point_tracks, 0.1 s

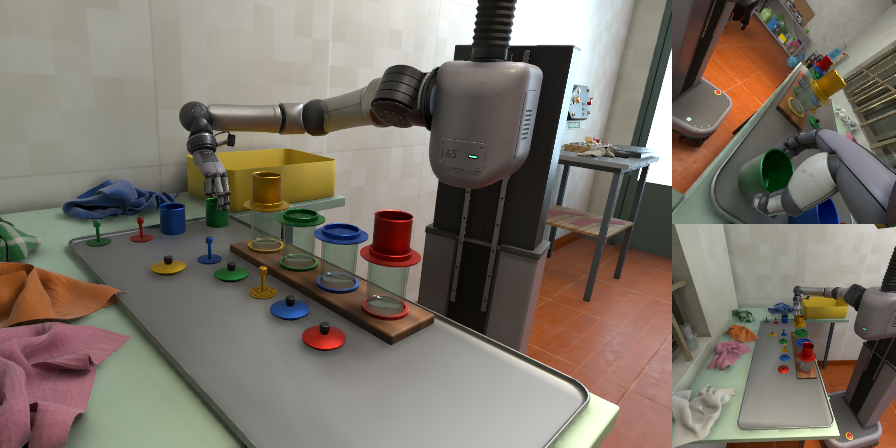R -265 -48 1004, -5 95 30, 54 28 -79, 56, tips 13 5 105, 20 74 106, 5 73 105, -8 34 55. Base. Camera 327, 6 -95 -30
0: (214.6, 147.1, 0.967)
1: (210.6, 197.2, 1.034)
2: (221.9, 205.5, 0.973)
3: (0.013, 0.005, 0.105)
4: (0.020, 0.074, 0.106)
5: (0.005, 0.073, 0.105)
6: (-0.008, 0.034, 0.055)
base: (0.000, 0.000, 0.000)

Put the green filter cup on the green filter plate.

0: (214.7, 150.6, 0.970)
1: (211.6, 201.0, 1.031)
2: (220.9, 208.0, 0.981)
3: (0.013, 0.011, 0.105)
4: (0.020, 0.067, 0.106)
5: (0.005, 0.069, 0.105)
